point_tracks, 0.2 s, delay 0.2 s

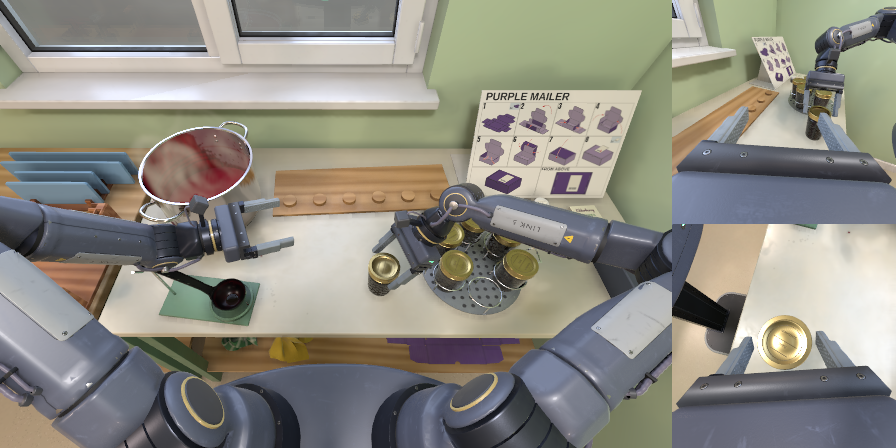R 113 95 731, -55 61 57, -30 -78 55, 86. L -114 -4 668, 92 -21 33, 36 76 -54, 96. Base. Head 0 54. Camera 756, 0 -58 -81
0: (422.3, 233.8, 0.663)
1: (394.4, 286.0, 0.702)
2: (376.5, 246.1, 0.760)
10: (219.2, 233.4, 0.628)
11: (287.6, 243.1, 0.637)
12: (272.3, 200.5, 0.699)
base: (0.000, 0.000, 0.000)
head: (-0.001, 0.951)

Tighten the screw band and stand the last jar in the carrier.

0: (403.3, 227.1, 0.654)
1: (401.6, 280.8, 0.710)
2: (366.5, 250.6, 0.754)
10: (219.0, 233.4, 0.629)
11: (287.3, 243.0, 0.638)
12: (272.1, 200.6, 0.700)
head: (0.002, 0.950)
